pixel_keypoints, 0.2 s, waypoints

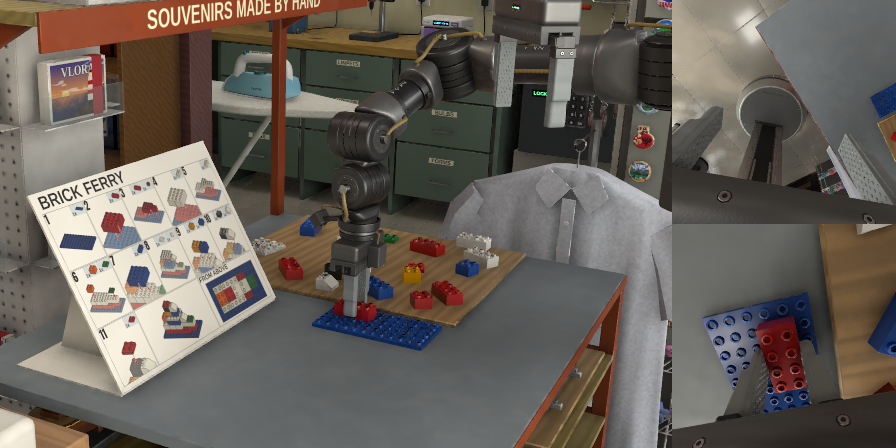R 32 135 1631, -4 95 30, 44 -25 86, 30. L 212 -131 1087, -3 95 30, -31 -29 91, 110. Base. Camera 639, 3 -95 -30

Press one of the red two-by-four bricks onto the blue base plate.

R521516500511627496527609503 L697158501660307501717339501 B500500500
